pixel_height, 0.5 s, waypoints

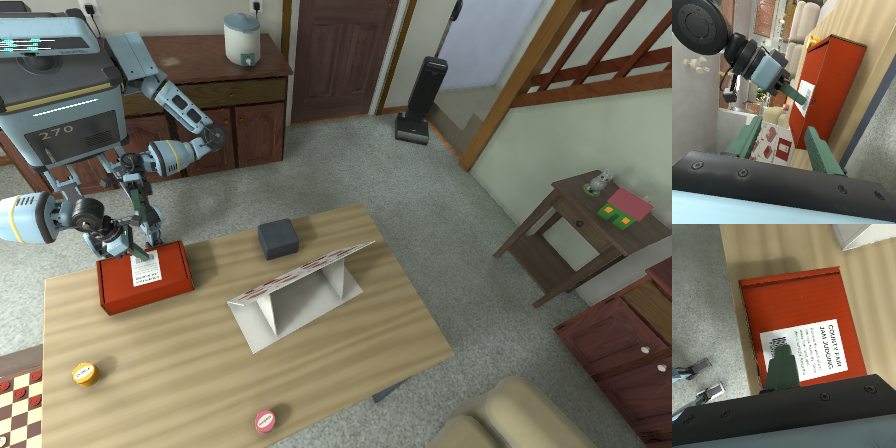R -437 987 579, 45 89 -1, 41 -22 -88, 0. L -481 941 712, 40 7 -91, -3 100 6, 60. Base. Camera 1075, 13 78 62, 99 -17 0

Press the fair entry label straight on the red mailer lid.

R126249139501500501545 L140212134500500500500 B500500500
